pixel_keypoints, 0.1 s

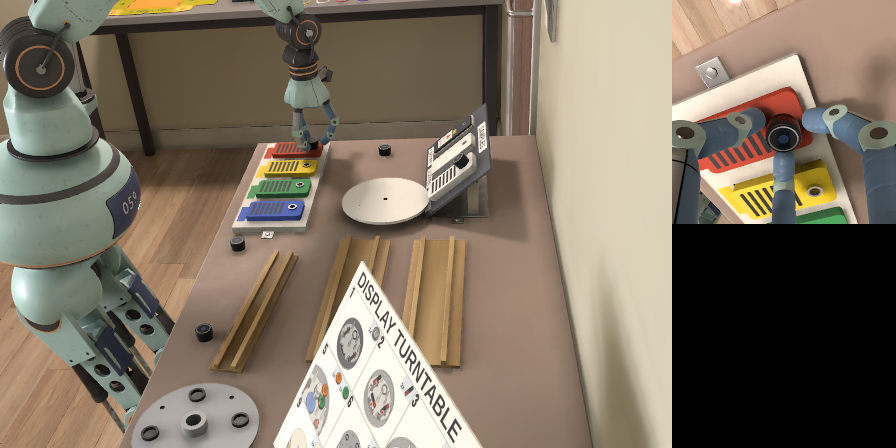R -52 -184 1743, 10 84 53, 50 42 -76, 34, tips 0 -25 146, 22 12 146, -21 12 146. Base. Camera 803, -10 -84 -53

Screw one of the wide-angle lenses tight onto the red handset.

R469297500465369497486377503t500500500i500501500m500500500 B500500500
